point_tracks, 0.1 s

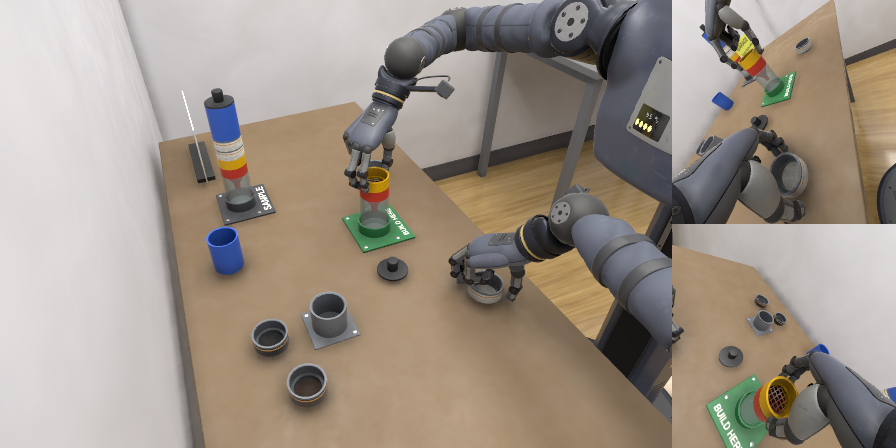R 72 -89 902, 5 78 63, -70 48 -53, 51, tips 15 13 124, 24 79 125, 6 79 125, -10 42 56, -22 42 51. L 261 104 817, 5 78 63, 82 32 -47, 71, tips 15 -3 124, 24 -89 125, 7 -90 125, -10 -40 66, -22 -39 59. Camera 630, -5 -78 -63
0: (372.3, 118.9, 0.827)
1: (384.5, 168.6, 0.921)
2: (360.2, 184.4, 0.883)
3: (0.015, 0.013, 0.124)
4: (0.024, 0.079, 0.125)
5: (0.006, 0.079, 0.125)
6: (-0.010, 0.042, 0.056)
7: (-0.022, 0.042, 0.051)
10: (496.5, 229.6, 0.742)
11: (511.5, 293.2, 0.796)
12: (460.5, 273.0, 0.839)
13: (0.015, -0.003, 0.124)
14: (0.024, -0.089, 0.125)
15: (0.007, -0.090, 0.125)
16: (-0.010, -0.040, 0.066)
17: (-0.022, -0.039, 0.059)

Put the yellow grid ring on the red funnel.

0: (372.2, 119.5, 0.828)
1: (382.1, 170.7, 0.918)
2: (362.9, 183.2, 0.888)
3: (0.015, 0.026, 0.123)
4: (0.023, 0.072, 0.124)
5: (0.006, 0.073, 0.123)
7: (-0.021, 0.042, 0.051)
10: (496.4, 229.6, 0.742)
11: (510.8, 292.9, 0.796)
12: (461.0, 273.2, 0.838)
13: (0.015, -0.006, 0.124)
14: (0.024, -0.086, 0.125)
15: (0.006, -0.087, 0.125)
17: (-0.021, -0.039, 0.059)
